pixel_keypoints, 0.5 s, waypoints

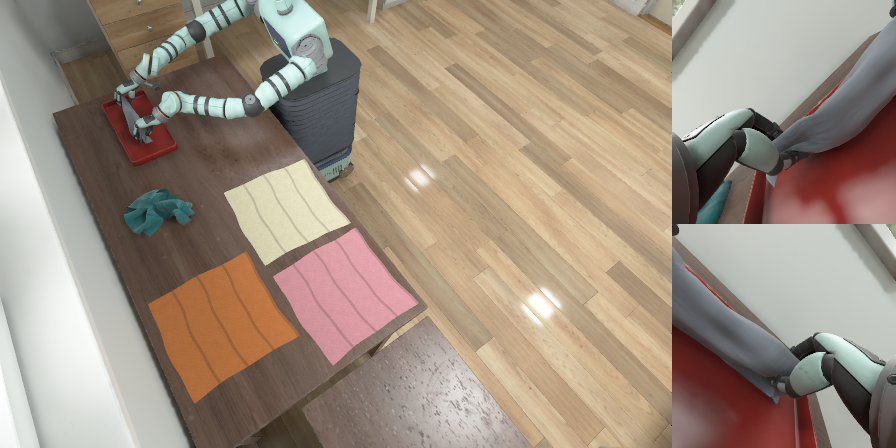R -874 -488 1528, -36 68 63, -73 22 -65, 0, tips 13 33 103, 18 46 104, 3 43 105. L -756 -339 1446, -42 61 67, 73 -22 65, 2, tips 14 -32 103, 18 -45 104, 4 -47 104. Base. Camera 1965, 5 -49 -87

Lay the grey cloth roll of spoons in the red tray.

R292283502295323505290323505t501507498i500496499m501497499 L312334503312369503309370509t500494498i499504498m500502499 B500500500
